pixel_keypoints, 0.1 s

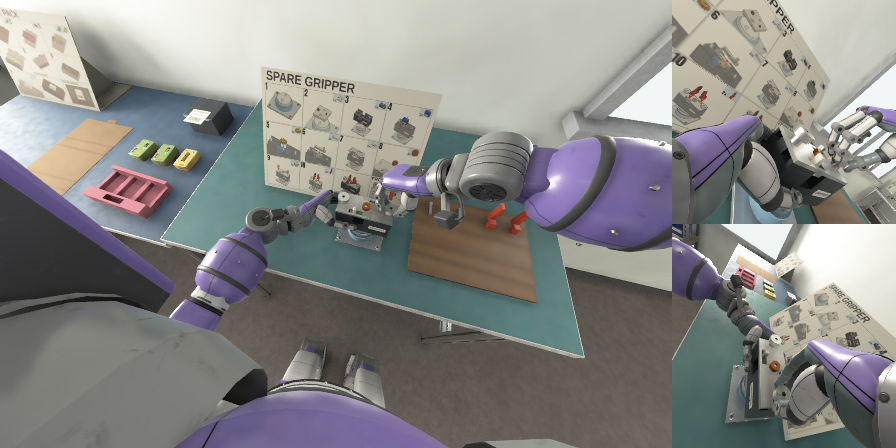R 121 -33 494, 0 48 88, -70 -62 34, 16, tips 14 31 124, 25 61 125, 7 64 124, -10 41 60. L 48 -23 564, 94 34 3, -29 84 -46, 50, tips 16 -14 124, 21 -79 126, 4 -79 125, -12 -79 122. Base. Head 15 61. Camera 1402, 0 -48 -87

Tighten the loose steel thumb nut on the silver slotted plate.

R570419500557480505551471496t505529488i497485494m499485493r500500499 L473461502515500508520472496t501463490i500521496m500511497r500504499 B500500500
